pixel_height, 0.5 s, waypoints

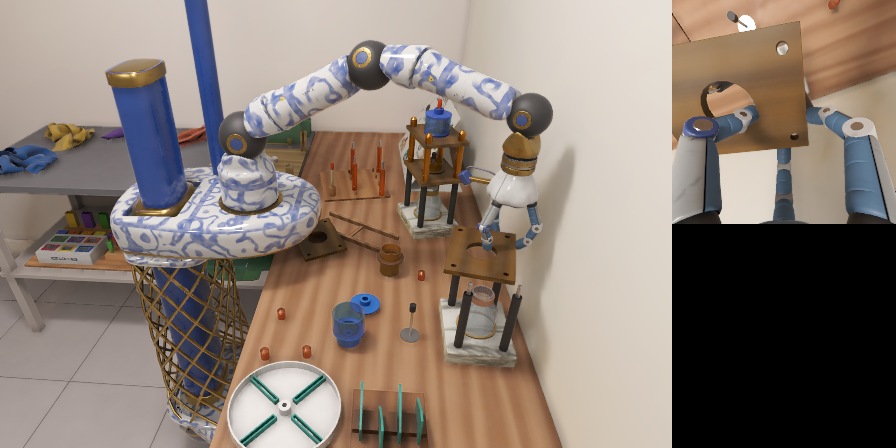R 326 518 768, -1 100 -2, 84 2 54, 54, tips 0 -39 146, 29 17 146, -28 16 146. Base. Camera 762, -1 53 85, 100 1 0

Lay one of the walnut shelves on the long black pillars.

R503238226500476502485t500523493i477483489m524484489 B499499500
